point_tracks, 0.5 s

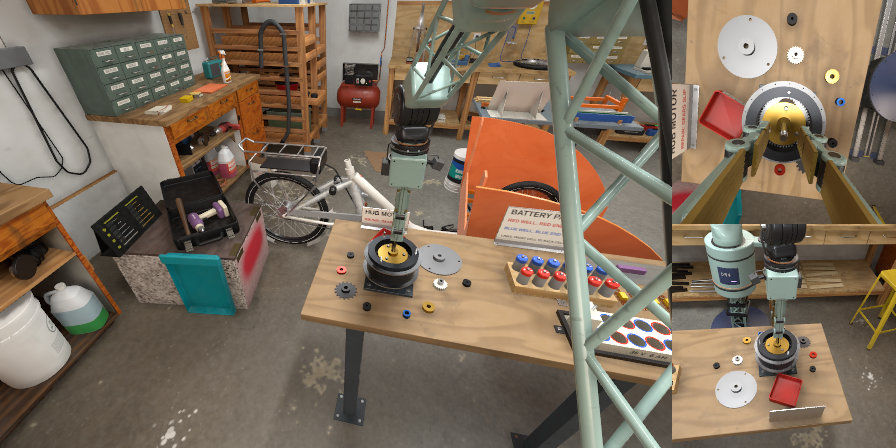R 177 11 864, 1 79 61, -21 59 -78, 44. Base. Camera 732, 0 -80 -60
0: (402.1, 190.6, 0.791)
1: (397.5, 220.1, 0.889)
2: (396.3, 233.8, 0.839)
base: (0.000, 0.000, 0.000)

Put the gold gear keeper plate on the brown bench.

0: (399.5, 213.0, 0.834)
1: (394.9, 238.9, 0.932)
2: (393.8, 252.9, 0.882)
